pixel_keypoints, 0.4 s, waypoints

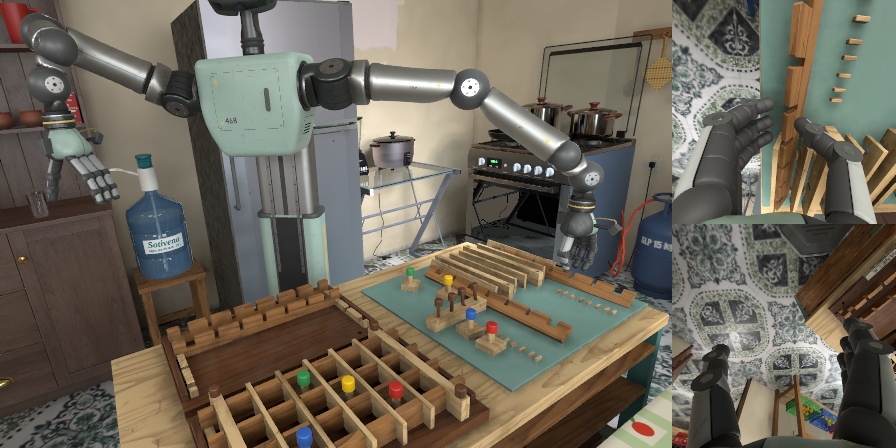R -576 -65 914, 6 95 32, 97 2 -24, 126, tips 0 -75 145, 23 74 147, 0 74 147, -23 74 147. L 623 106 1077, 2 96 29, -85 17 -50, 23, tips 0 21 145, 23 -19 147, 0 -20 146, -23 -19 146. Base. Camera 542, -6 -95 -32

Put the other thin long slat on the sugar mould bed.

R230375500218456500271456500i500500500m500500500r500500500 L736506502725573503734567499t500500500i500501500m500500500r500500500
